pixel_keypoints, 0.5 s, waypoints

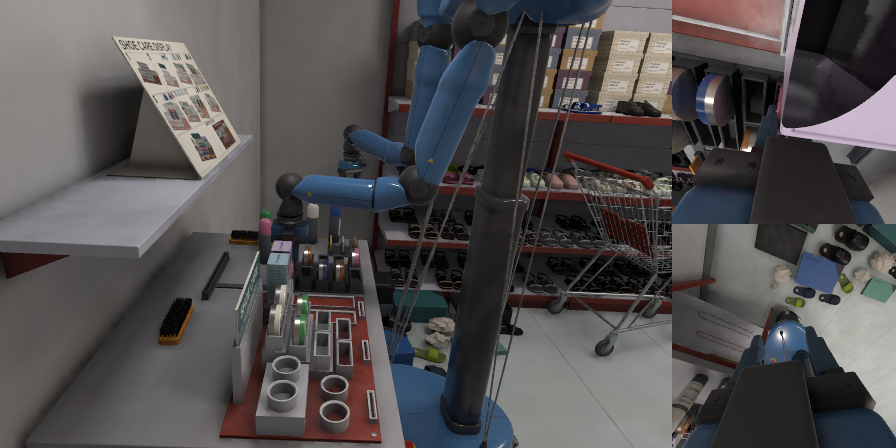R 52 -133 1789, -6 94 34, 78 -17 60, 59. L -128 107 1235, -5 90 43, -100 -5 -2, 21. Base. Camera 1421, 5 -94 -35

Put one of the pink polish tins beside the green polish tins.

R514405500 L456469481450529482461530482 B500500500
